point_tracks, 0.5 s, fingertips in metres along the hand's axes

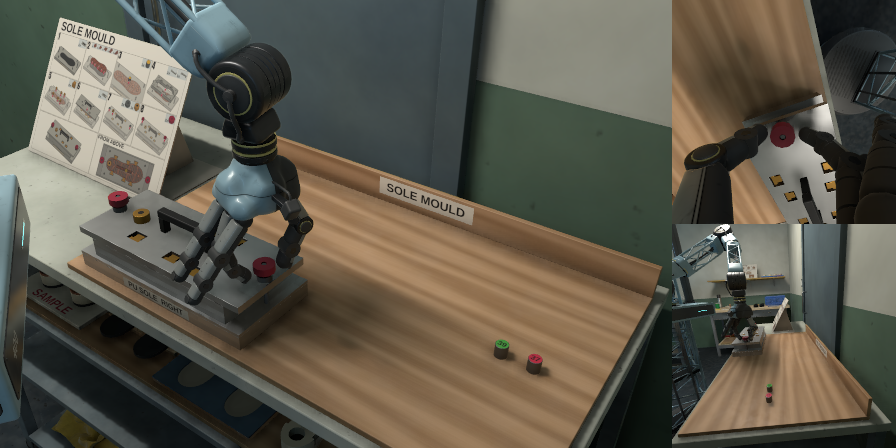R -107 56 1027, 0 84 55, -86 28 -43, 42, tips 0 -34 176, 30 118 163, 0 31 178, -30 116 165. Base. Camera 729, 0 -84 -55
0: (256.8, 190.5, 0.961)
1: (280.8, 255.1, 1.040)
2: (242.8, 268.0, 1.014)
3 thumb: (0.000, -0.034, 0.176)
4 index: (0.030, 0.118, 0.163)
5 middle: (0.000, 0.031, 0.178)
6 ring: (-0.030, 0.116, 0.165)
base: (0.000, 0.000, 0.000)

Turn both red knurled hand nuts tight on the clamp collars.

0: (257.2, 190.5, 0.961)
1: (267.4, 249.3, 1.052)
2: (257.5, 273.8, 1.002)
3 thumb: (0.000, -0.033, 0.176)
4 index: (0.030, 0.125, 0.157)
5 middle: (0.000, 0.032, 0.178)
6 ring: (-0.030, 0.125, 0.157)
